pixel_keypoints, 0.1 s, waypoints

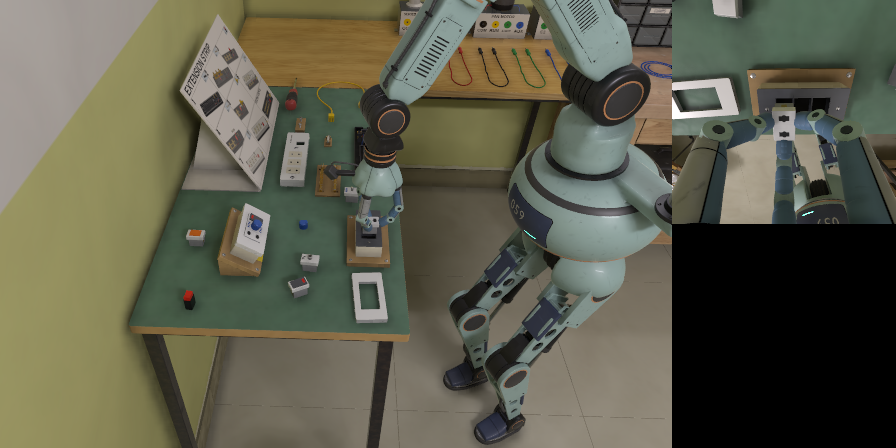R 76 -8 1128, -4 75 66, 53 -55 65, 22, tips 0 -19 146, 17 9 146, -15 9 146. Base. Camera 1628, 2 -75 -66

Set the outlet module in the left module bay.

R541427504532503509539491501t500513494i485488491m513493493 B500500500
